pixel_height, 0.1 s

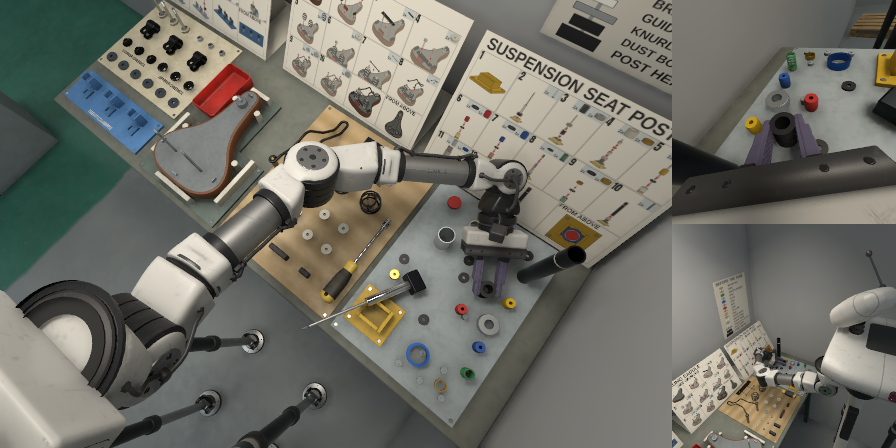R 231 761 100, -10 49 -86, -99 0 11, 29. Base. Camera 790, -9 95 31, 100 9 0

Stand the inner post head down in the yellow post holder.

R485288027500500500513
